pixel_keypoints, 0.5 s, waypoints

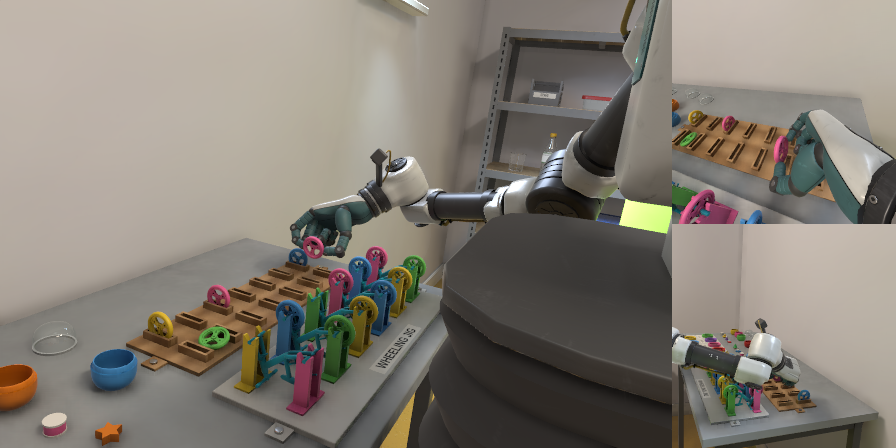R -42 53 899, -37 84 -39, -89 -20 41, 22, tips 17 21 107, 17 71 107, 6 44 67, -10 41 60, -22 40 54. Base. Camera 359, 10 -96 -26

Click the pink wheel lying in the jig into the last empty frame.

R497487510482574512464566510t500503499i500497500m500500500r500500500l500500500 B500500500
